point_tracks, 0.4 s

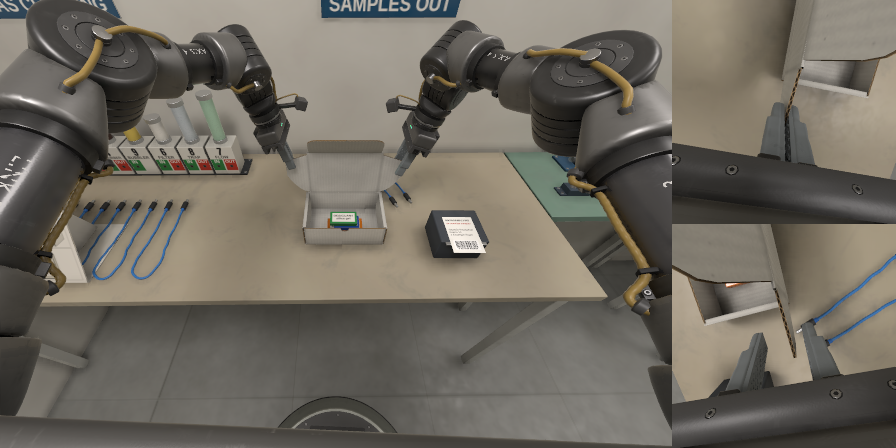R 166 -154 687, -29 61 73, 3 -76 65, 37. L -119 -160 693, 29 63 72, -3 76 -65, 2. Base. Head 2 49. Camera 593, 0 -65 -76
0: (422.7, 123.6, 0.599)
1: (399.6, 171.3, 0.668)
2: (396.8, 157.9, 0.706)
10: (268.6, 121.0, 0.606)
11: (289.4, 164.9, 0.686)
12: (290.6, 159.8, 0.700)
base: (0.000, 0.000, 0.000)
head: (0.036, 0.862)

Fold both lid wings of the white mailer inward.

0: (422.7, 123.8, 0.599)
1: (399.4, 170.5, 0.671)
2: (397.0, 158.9, 0.703)
10: (268.5, 121.1, 0.607)
11: (289.4, 165.2, 0.685)
12: (290.6, 159.7, 0.701)
